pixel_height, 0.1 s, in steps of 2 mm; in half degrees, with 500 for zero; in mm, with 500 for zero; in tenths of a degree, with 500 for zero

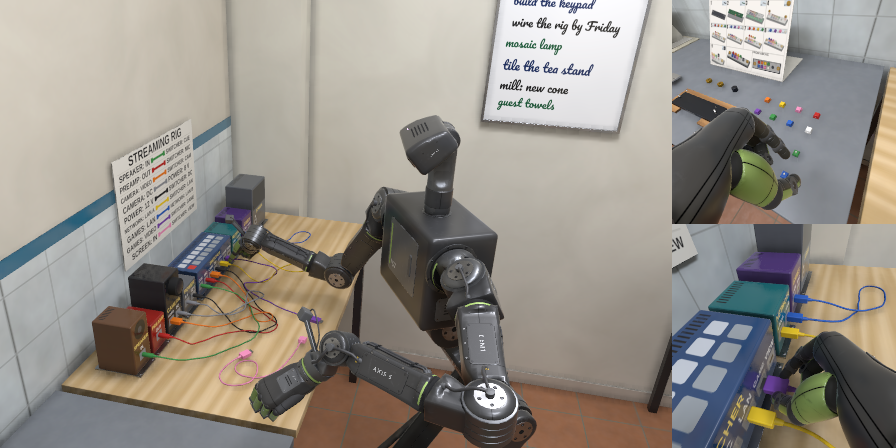R -326 972 1807, -60 79 14, 26 2 97, 3, tips 14 38 124, 15 68 124, 7 45 62, -11 43 56, -22 42 51. L -114 845 949, -28 87 40, 83 1 56, 10, tips 15 -29 124, 15 -65 126, 6 -43 74, -10 -40 66, -21 -39 59. Base. Camera 1826, 2 42 91, 100 -4 0

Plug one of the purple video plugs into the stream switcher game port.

R229257427503499500497t507529486i506471488m500500500r500500500l501500500 L264401490500500500499t499499500i500500500m500501499r500500499l500500500 B500500500
